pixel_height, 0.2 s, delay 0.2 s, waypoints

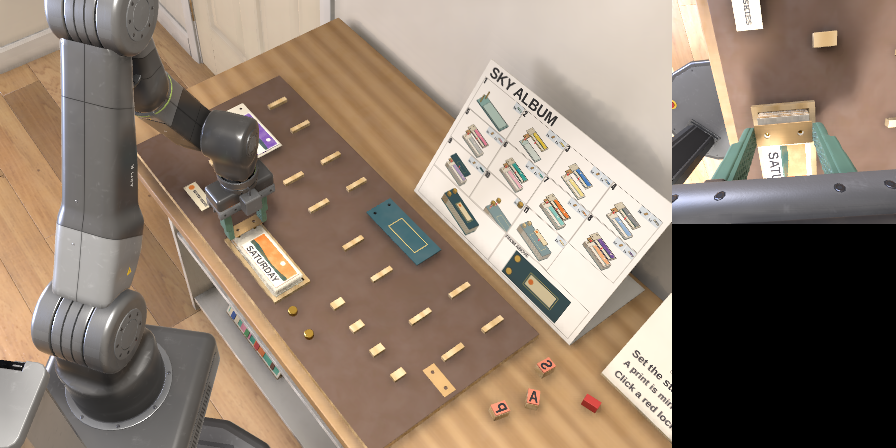R -164 1140 859, 0 100 0, 81 0 59, 58. Base. Camera 1208, 0 80 60, 100 0 0

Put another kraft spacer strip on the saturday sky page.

R245226056500500500494 B500500500
